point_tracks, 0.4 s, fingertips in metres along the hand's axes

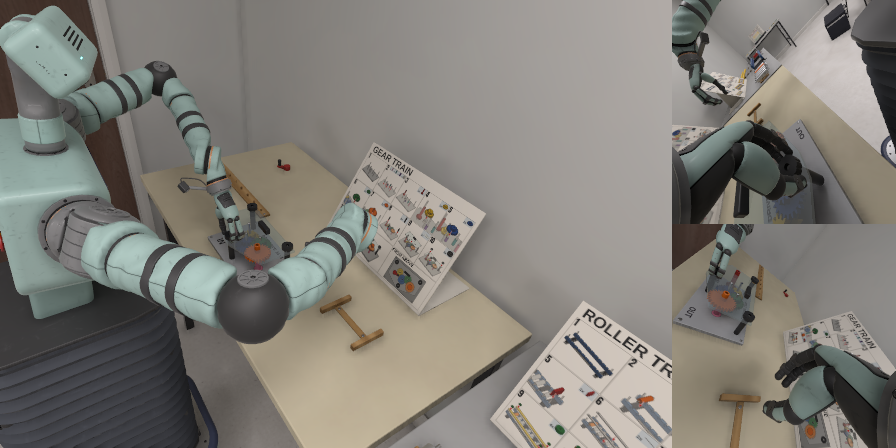R 6 92 964, -7 81 58, 1 -58 81, 28, tips 13 19 104, 20 59 105, 5 59 105. L -282 29 1141, -8 80 59, -69 -47 55, 28, tips 15 -19 105, 20 -59 105, 3 -59 104. Base. Camera 807, 7 -81 -59
0: (342.3, 220.5, 0.895)
1: (337.7, 271.2, 0.945)
2: (337.8, 257.0, 0.984)
3 thumb: (0.013, 0.019, 0.104)
4 index: (0.020, 0.059, 0.105)
5 middle: (0.005, 0.059, 0.105)
10: (225.3, 195.8, 1.070)
11: (223.7, 229.5, 1.154)
12: (233.6, 238.2, 1.128)
13 thumb: (0.015, -0.019, 0.105)
14 index: (0.020, -0.059, 0.105)
15 middle: (0.003, -0.059, 0.104)
base: (0.000, 0.000, 0.000)

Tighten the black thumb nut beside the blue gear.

0: (341.7, 220.2, 0.896)
1: (337.3, 270.9, 0.946)
2: (337.3, 256.8, 0.985)
3 thumb: (0.012, 0.019, 0.104)
10: (225.3, 195.4, 1.071)
11: (220.8, 232.7, 1.142)
12: (236.8, 234.3, 1.142)
13 thumb: (0.013, -0.024, 0.105)
15 middle: (0.005, -0.061, 0.106)
